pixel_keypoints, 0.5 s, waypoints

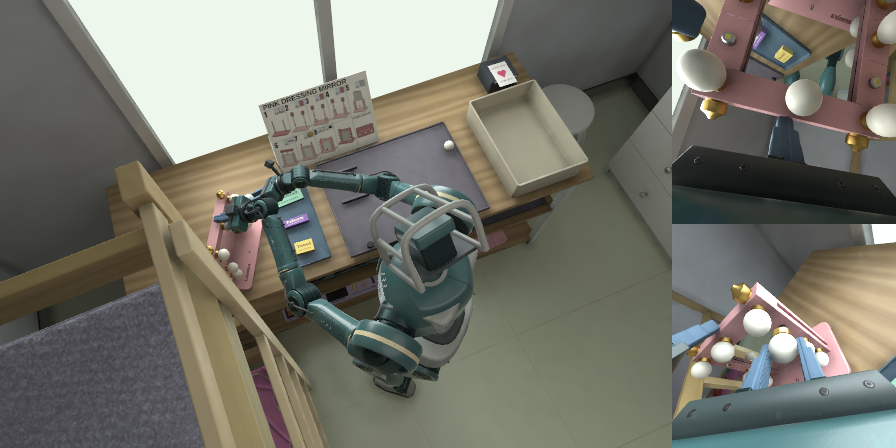R -297 -83 1789, -86 35 37, 12 -58 81, 35. L -384 -16 1695, -82 15 55, -8 92 -38, 0. Base. Camera 1800, -6 -41 -91

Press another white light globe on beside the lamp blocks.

R433456514405476522407472507 L408488514383505515385493518 B500500500
